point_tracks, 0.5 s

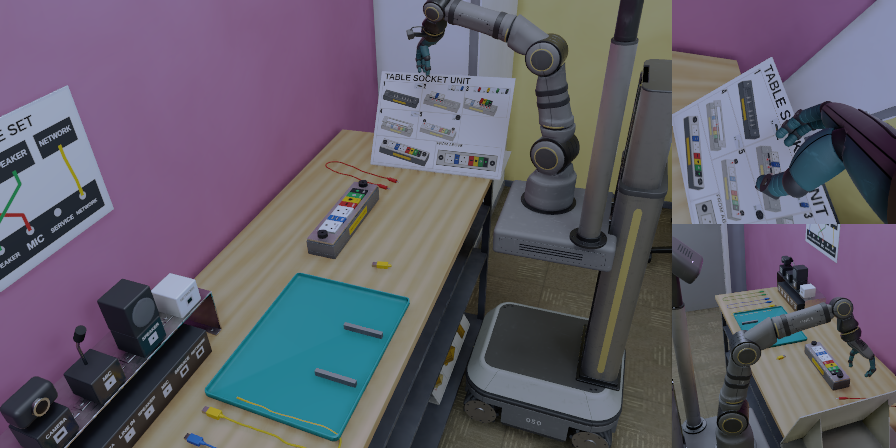R 263 -455 1694, 10 89 44, -13 -43 89, 46, tips 12 10 104, 20 68 105, 5 69 105. Base. Camera 900, -10 -83 -56
0: (422.4, 27.5, 1.641)
1: (426.8, 71.7, 1.665)
2: (420.8, 67.6, 1.723)
3: (0.012, 0.010, 0.104)
4: (0.020, 0.068, 0.105)
5: (0.005, 0.069, 0.105)
base: (0.000, 0.000, 0.000)

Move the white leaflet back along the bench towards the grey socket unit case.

0: (444.5, 19.6, 1.693)
1: (439.7, 62.9, 1.717)
2: (445.1, 59.3, 1.771)
3: (0.012, 0.009, 0.104)
